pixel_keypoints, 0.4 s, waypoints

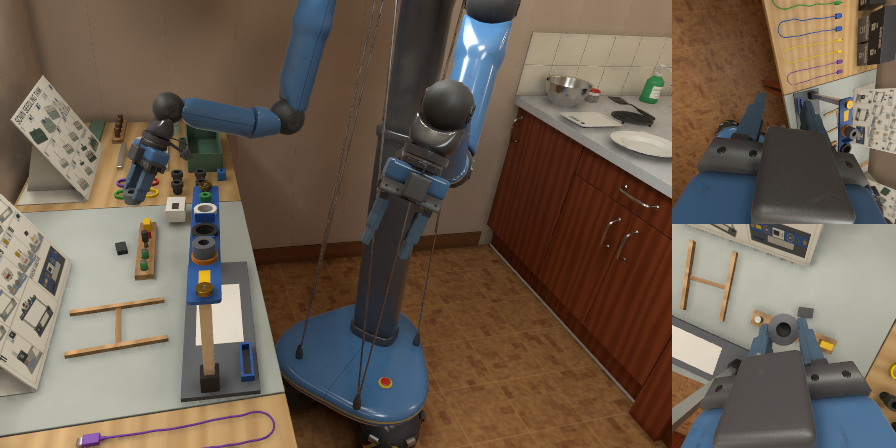R -495 -78 1257, -42 90 13, -71 -42 57, 38. L 77 29 782, -39 91 14, -92 -38 -8, 51. Base. Camera 813, 8 -85 -52

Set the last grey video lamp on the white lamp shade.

R343357412331437413318426408 L581419500 B500500500
